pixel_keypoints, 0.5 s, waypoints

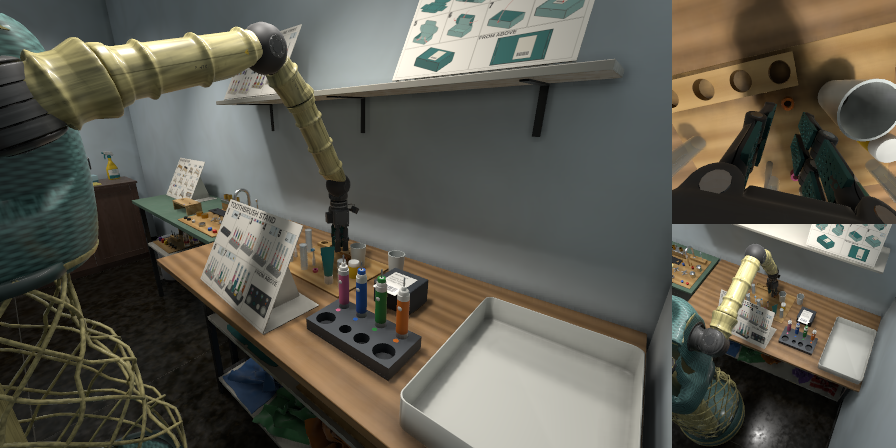R 15 78 1194, 3 94 33, 27 31 -91, 31. Base. Camera 1335, -2 -95 -32

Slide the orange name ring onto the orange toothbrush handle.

R502501513501541517506550508 B500500500
